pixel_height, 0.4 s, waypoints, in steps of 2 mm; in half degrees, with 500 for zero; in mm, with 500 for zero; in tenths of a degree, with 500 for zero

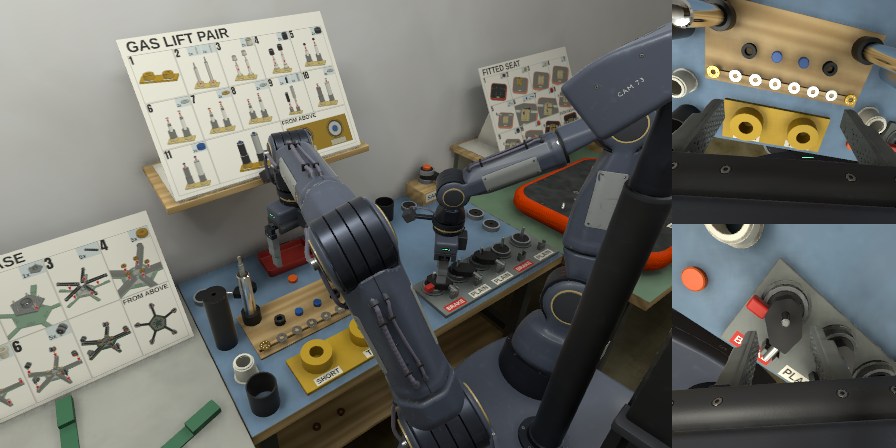R 221 674 775, -1 100 0, 22 0 98, 48. L -96 544 711, 0 100 0, 77 0 64, 110. Base. Camera 1507, -2 56 83, 100 4 0

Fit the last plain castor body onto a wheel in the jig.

R428253425500501500504 L301247482500500500500 B500500500
